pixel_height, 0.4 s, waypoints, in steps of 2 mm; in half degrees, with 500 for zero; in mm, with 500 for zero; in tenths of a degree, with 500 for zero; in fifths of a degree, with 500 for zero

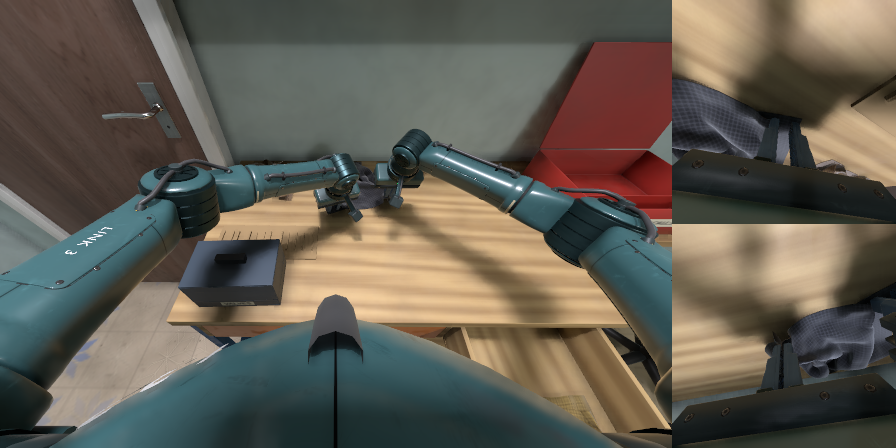R 151 450 515, -1 91 42, -100 -1 -1, 3. L -9 499 508, -11 91 41, -95 3 -32, 16. Base. Head 0 49. Camera 1296, 0 75 66, 100 0 0

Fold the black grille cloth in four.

R388191423500500500497 L334205398500500500515 B500500500
